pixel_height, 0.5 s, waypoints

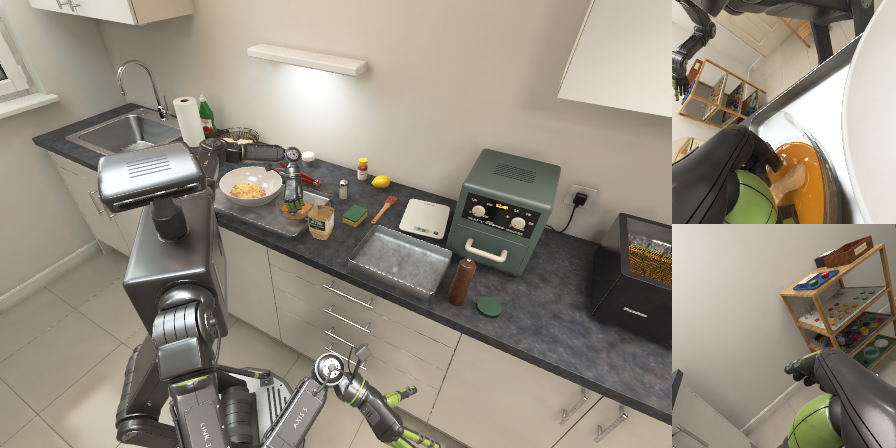R 188 801 335, 88 43 18, 20 0 -98, 96, tips 15 -12 123, 21 106 124, 4 106 126, -13 107 121, -27 101 104. L -156 887 1161, 22 97 -3, 14 0 99, 13, tips 15 -25 124, 16 -63 125, 7 -44 70, -10 -40 63, -21 -39 56. Base. Camera 911, 0 63 77, 100 -1 0

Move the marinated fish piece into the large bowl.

R421416110500500500500t500499500i500500500m500500500r500499500l499503498 L294203061500500501487t501494499i500506499m500500495r500500496l500499497 B500500500
